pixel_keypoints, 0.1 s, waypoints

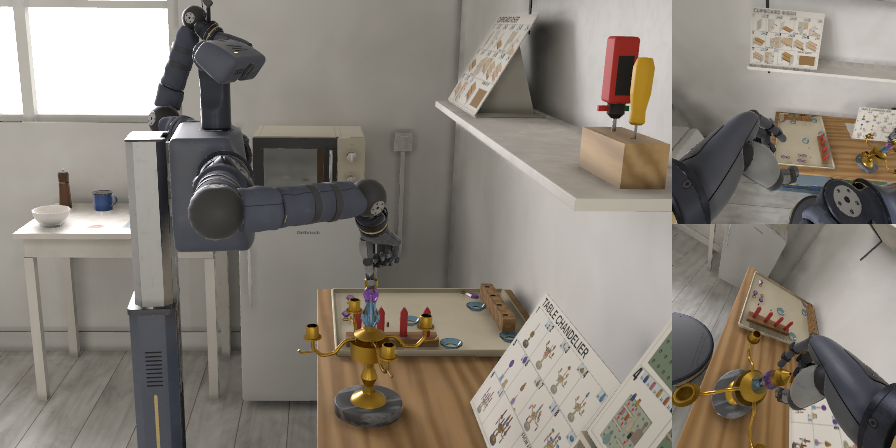R 74 114 1583, -2 97 24, 31 -22 92, 17, tips 7 25 124, 22 69 125, 7 45 70, -10 41 63, -21 41 56. L -258 -432 2125, 24 90 -37, -93 10 -36, 27, tips 15 -18 124, 15 -76 125, 6 -44 74, -10 -40 66, -21 -39 59. Base. Camera 829, 1 -96 -26

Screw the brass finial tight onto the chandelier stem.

R537497500533582502536577498t489507500i509494500m500500499r500500499l499500500 L400219500399270499418270501t500500500i500501500m500500500r500500499l501500500 B500500500
